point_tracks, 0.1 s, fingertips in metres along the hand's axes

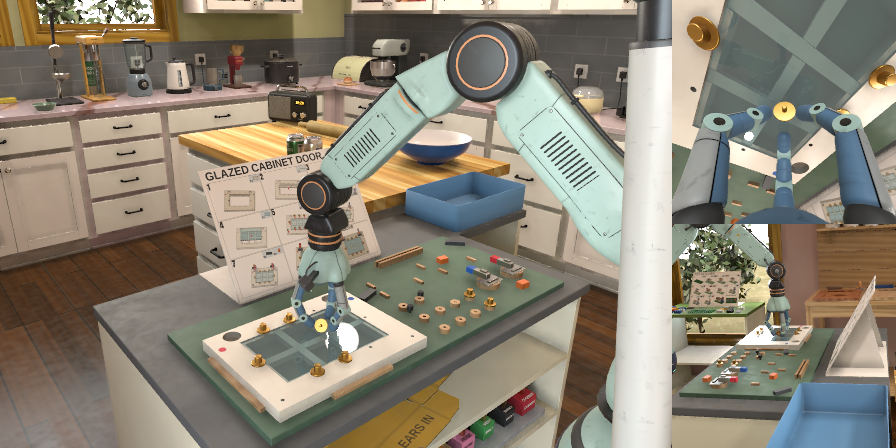R -22 177 1039, -1 94 35, -66 -27 70, 33, tips 0 -24 146, 21 12 147, -21 12 146. Base. Camera 586, 0 -94 -35
0: (323.6, 259.1, 0.998)
1: (332.5, 323.3, 1.021)
2: (314.3, 312.3, 1.058)
3 thumb: (0.000, -0.024, 0.146)
4 index: (0.021, 0.012, 0.147)
5 middle: (-0.021, 0.012, 0.146)
base: (0.000, 0.000, 0.000)

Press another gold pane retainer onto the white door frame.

0: (323.6, 260.1, 0.998)
1: (332.5, 324.3, 1.021)
2: (314.3, 313.2, 1.059)
3 thumb: (0.000, -0.025, 0.146)
4 index: (0.021, 0.013, 0.147)
